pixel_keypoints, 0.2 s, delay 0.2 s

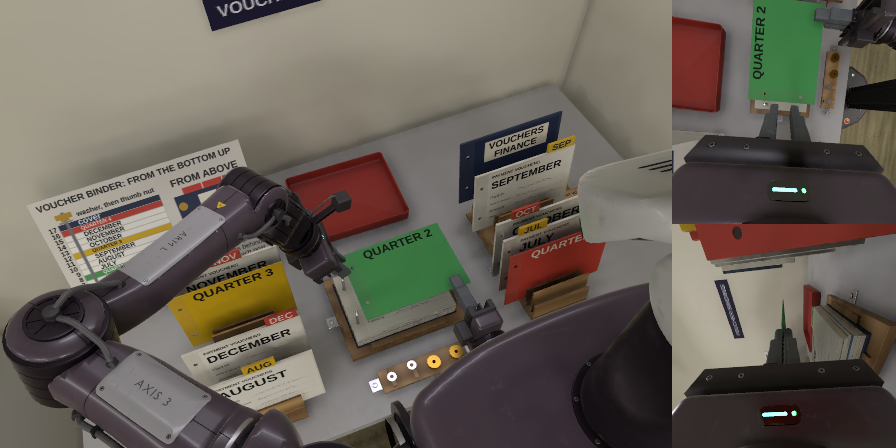R 227 111 1018, -33 -76 56, 8 56 82, 1. L 8 73 950, 47 40 79, 33 75 -57, 16. Base. Camera 1034, -9 -57 -82

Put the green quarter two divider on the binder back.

R648670505619584507618590503 L471530514508578513501553513 B500500500
